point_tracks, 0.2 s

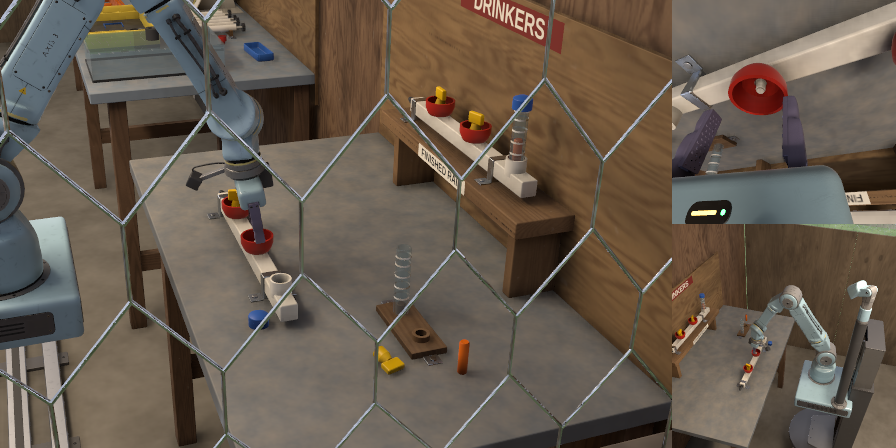R -145 -11 1590, 13 88 47, -20 -44 88, 67. Base. Camera 787, 1 -90 -44
0: (241.6, 154.9, 1.534)
1: (256.3, 227.4, 1.552)
2: (250.5, 206.3, 1.628)
base: (0.000, 0.000, 0.000)

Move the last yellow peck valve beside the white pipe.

0: (262.1, 156.2, 1.495)
1: (270.0, 231.1, 1.512)
2: (271.0, 210.2, 1.585)
